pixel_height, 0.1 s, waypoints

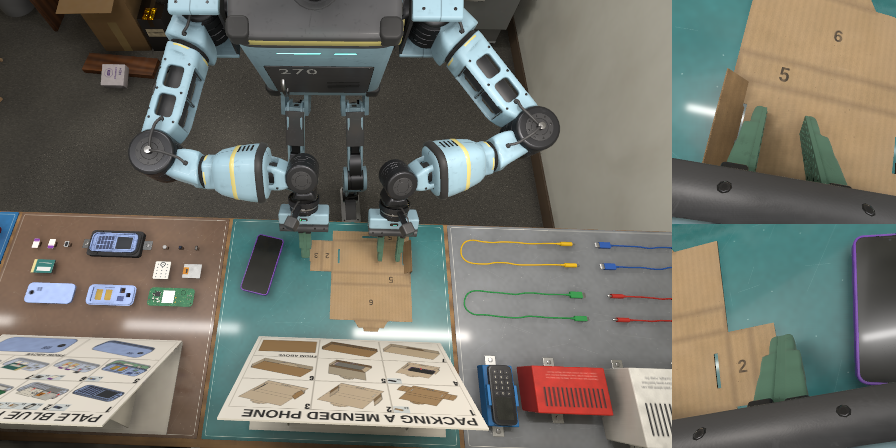R -74 892 292, -1 82 -58, -100 0 2, 0. L 129 907 287, -2 82 -57, -100 0 2, 32. Base. Camera 932, 0 93 38, 100 0 0

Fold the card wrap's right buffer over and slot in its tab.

R303253020501500500500 L387256012500499500500 B500501500
